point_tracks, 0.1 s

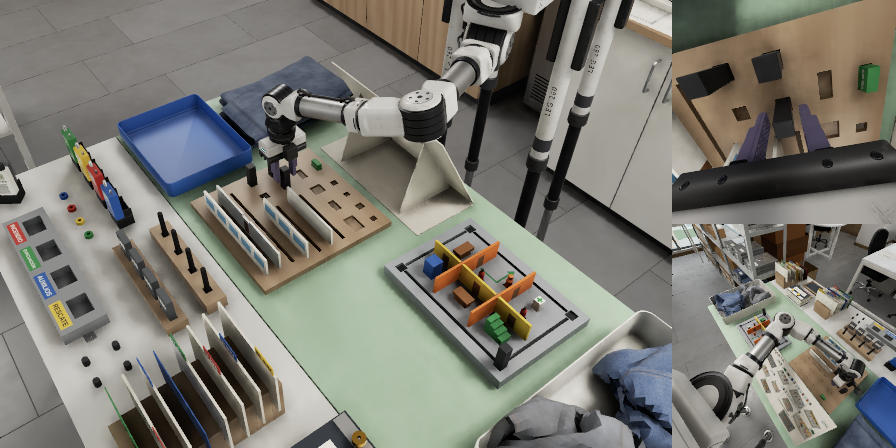R -132 -130 1638, 0 70 72, 80 -43 42, 37. Base. Camera 1138, 0 -70 -71
0: (281.0, 135.7, 1.552)
1: (274.4, 177.1, 1.626)
2: (292.9, 168.4, 1.650)
base: (0.000, 0.000, 0.000)

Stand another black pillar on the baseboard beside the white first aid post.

0: (281.1, 135.7, 1.552)
1: (280.3, 174.4, 1.633)
2: (287.2, 171.1, 1.642)
